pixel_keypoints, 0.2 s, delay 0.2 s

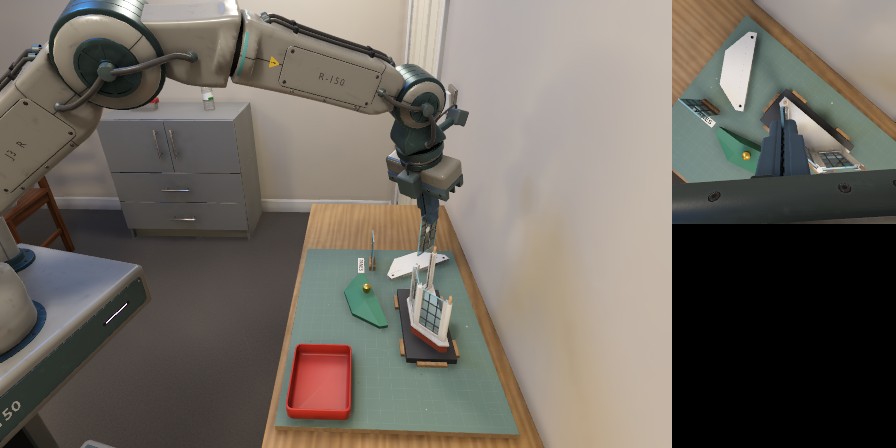R 161 -16 683, 26 69 67, 68 37 -64, 1. Camera 554, -1 -86 -51

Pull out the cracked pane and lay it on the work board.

R582398500587480496594486500
